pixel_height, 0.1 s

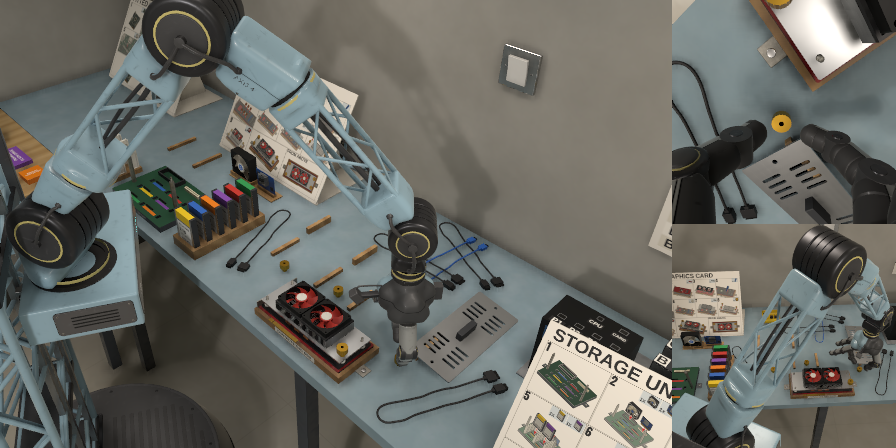R 127 927 835, -1 100 0, -7 0 100, 31, tips 0 -29 176, 30 122 160, 0 26 178, -30 125 157. Base. Camera 983, 0 61 79, 100 0 0

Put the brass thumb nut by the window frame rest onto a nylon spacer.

R400344054500501500501t500501500i500504496m500499500r500500500 B500500500
